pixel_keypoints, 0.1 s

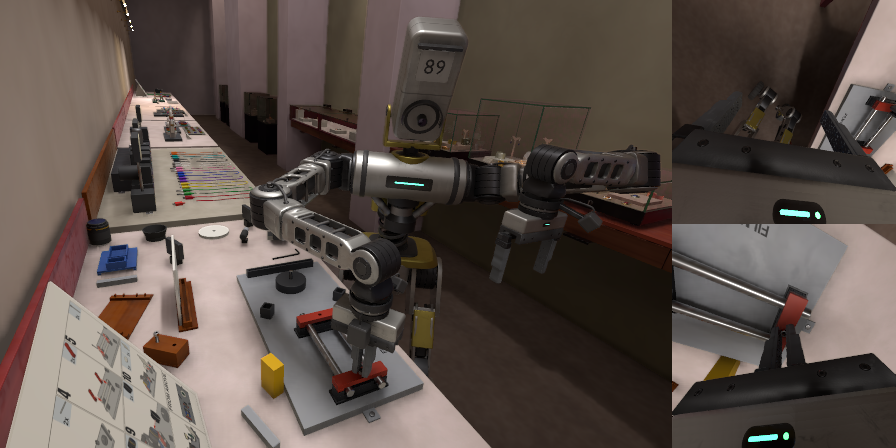R 45 249 627, -7 92 38, 88 24 -41, 8. L 354 90 693, -7 92 38, -91 10 -40, 110. Base. Camera 1354, 7 -92 -38

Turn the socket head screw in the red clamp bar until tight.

R531626499521705503527716496 L698482500 B500500500
